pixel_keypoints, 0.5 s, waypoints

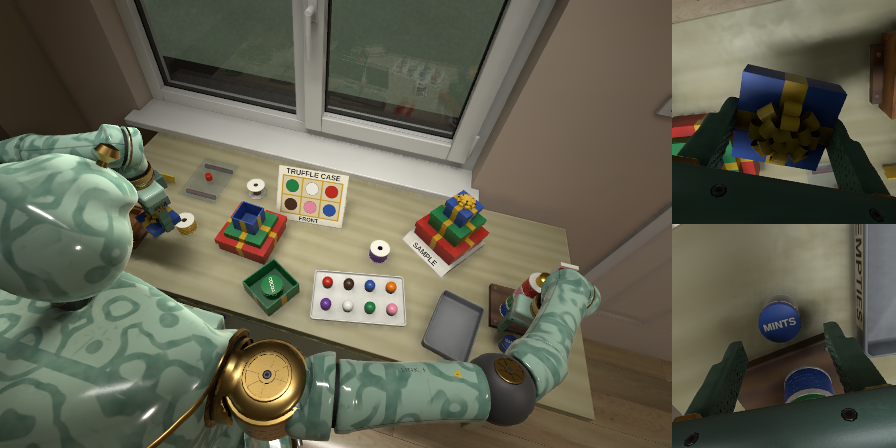R 426 258 821, -6 61 79, -89 -39 24, 65. L -415 -16 818, -6 61 79, -77 -53 36, 70. Base. Camera 853, 6 -61 -79

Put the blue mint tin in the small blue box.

R698646534691686531655662531 L303434500313475498333503502 B500500500
